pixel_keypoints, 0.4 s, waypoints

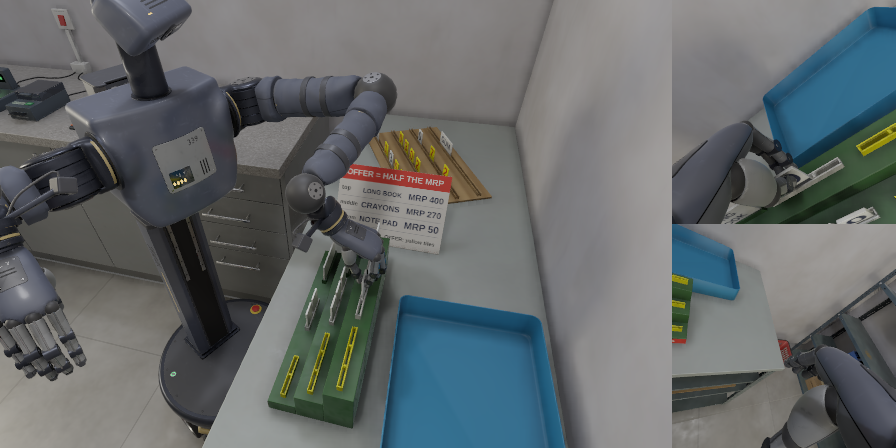R -386 153 573, 1 76 65, 61 51 -60, 96, tips 15 -12 123, 21 106 124, 4 106 125, -13 107 122, -28 104 102. L 57 112 825, 7 76 65, -97 -9 21, 0, tips 15 -40 125, 24 -54 126, 7 -55 125, -10 -42 56, -22 -42 51. Base. Camera 1641, -1 -76 -66

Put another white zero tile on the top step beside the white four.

R186574500t500500500 L525519506t502485495i498508497m499507497r500501501l500500500 B500500500
